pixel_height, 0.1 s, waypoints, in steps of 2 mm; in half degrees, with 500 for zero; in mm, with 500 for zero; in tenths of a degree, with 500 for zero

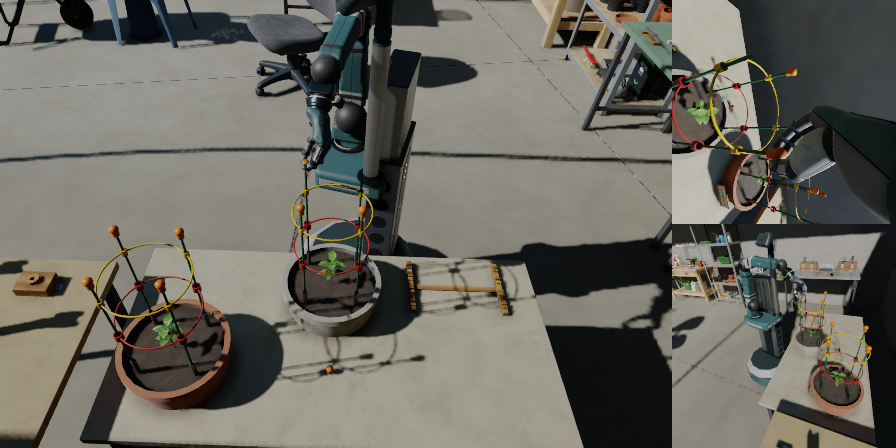R -64 775 987, -50 85 -18, 36 2 -93, 12, tips 15 33 124, 23 60 125, 6 60 125. Base. Camera 1911, 1 71 70, 100 -2 0

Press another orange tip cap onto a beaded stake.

R305163565497501500488t502514495i500493498m500494498 B500500500
